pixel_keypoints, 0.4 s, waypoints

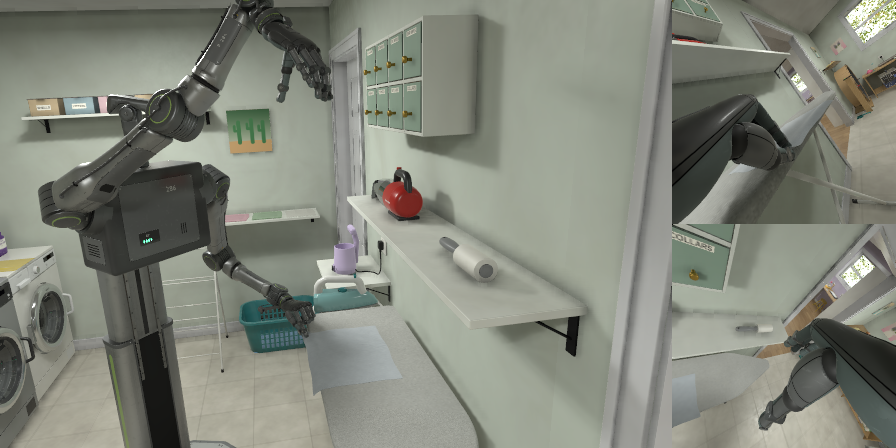R -75 -296 1035, 4 97 26, 81 12 -57, 114, tips 18 -13 147, 25 124 148, 5 125 149, -15 125 145, -33 123 122. L -114 408 1680, 45 81 -37, -39 55 74, 0, tips 18 -45 149, 20 -61 149, 7 -52 80, -11 -48 72, -25 -48 65. Camera 1710, -5 -97 -26

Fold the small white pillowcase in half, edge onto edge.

R463223500445309500490304500 L456614494468658497470654491t501481494i503516494m500499496r499498495l500499497
